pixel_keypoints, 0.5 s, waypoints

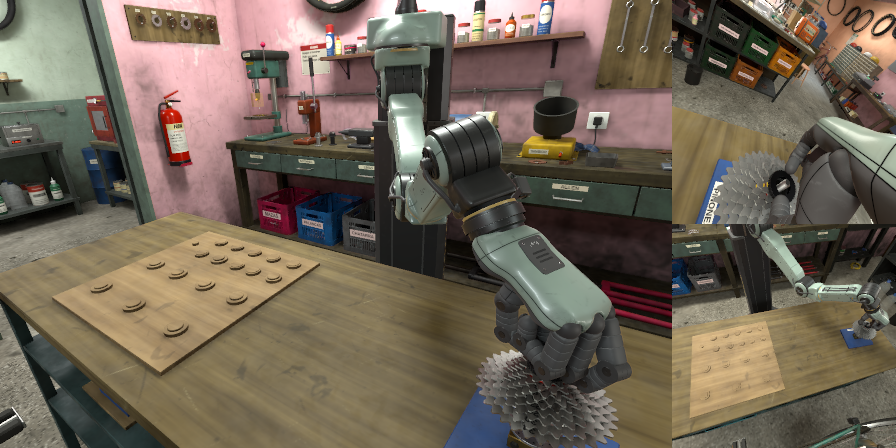R 233 162 405, 6 94 35, 47 28 -83, 18, tips 22 31 129, 23 82 131, 8 53 81, -13 50 72. Base. Camera 450, -5 -93 -37

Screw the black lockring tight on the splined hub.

R722573507700703494708725520t500510497i502487495m500500498r500500498 B500500500
